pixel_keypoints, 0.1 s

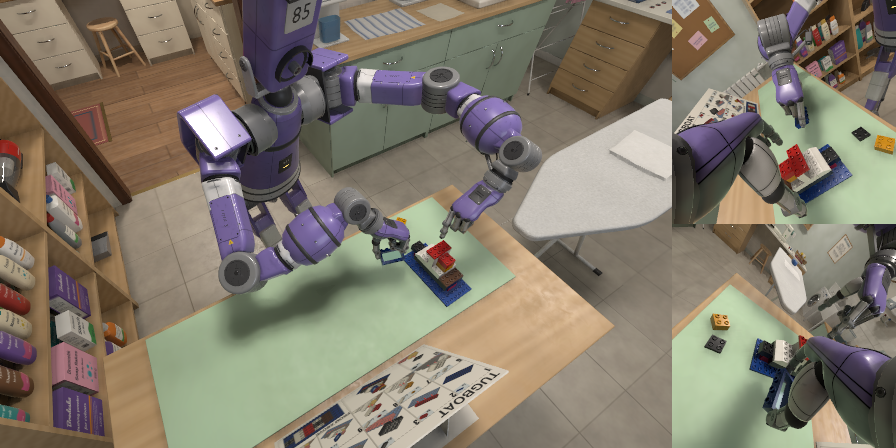R 151 77 895, 8 76 64, 97 -20 11, 38, tips 15 10 124, 15 83 125, 7 44 63, -10 43 55. L 314 4 849, 3 62 79, 84 -44 31, 59, tips 15 4 125, 16 -98 126, 6 -44 74, -10 -40 66. Base. Camera 1729, -3 -62 -79

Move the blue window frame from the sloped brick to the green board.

R556503480545548499560544495t502530495i503470494r500499501 L633453500630492499610510501t500500500i499500500m500500500r500500499
